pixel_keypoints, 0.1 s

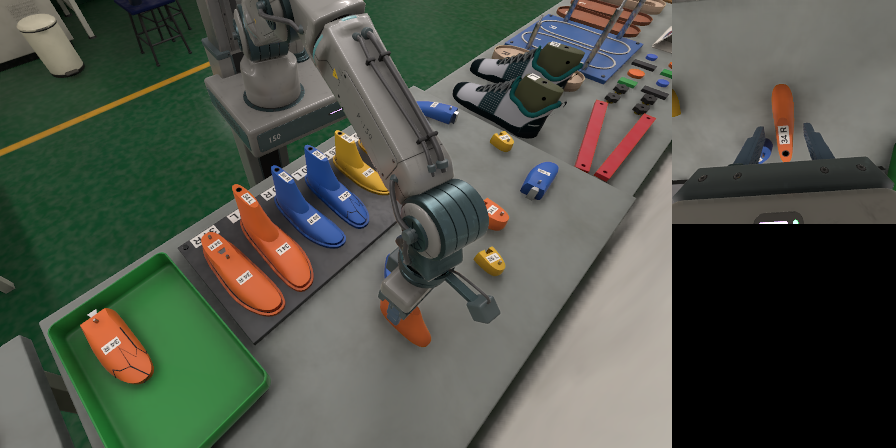R 114 126 532, 1 59 81, -72 56 -40, 55. Base. Camera 563, -1 -59 -81

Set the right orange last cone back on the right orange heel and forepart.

R582573535581602528553647529 B500500500
